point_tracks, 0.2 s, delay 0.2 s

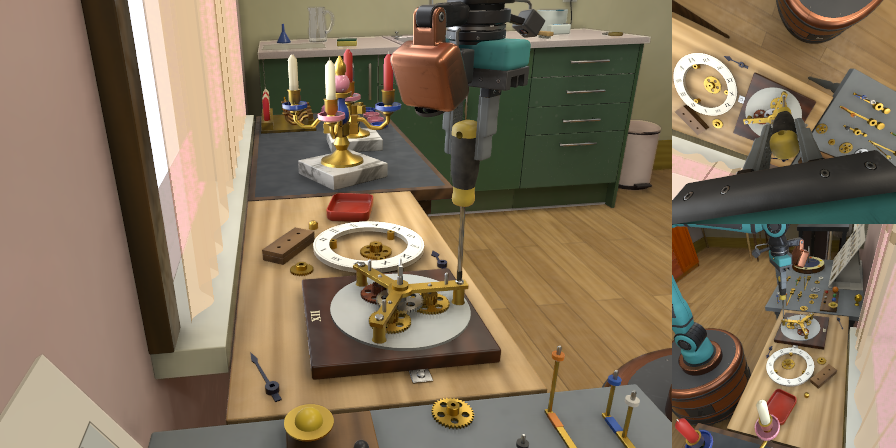R 156 -93 659, 2 92 40, 70 27 -66, 31. Camera 417, -3 -92 -39
0: (474.3, 38.5, 0.612)
1: (448.8, 141.2, 0.676)
2: (485.6, 148.6, 0.642)

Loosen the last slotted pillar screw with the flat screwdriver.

0: (475.6, 40.6, 0.613)
1: (450.9, 147.5, 0.658)
2: (485.2, 145.8, 0.661)
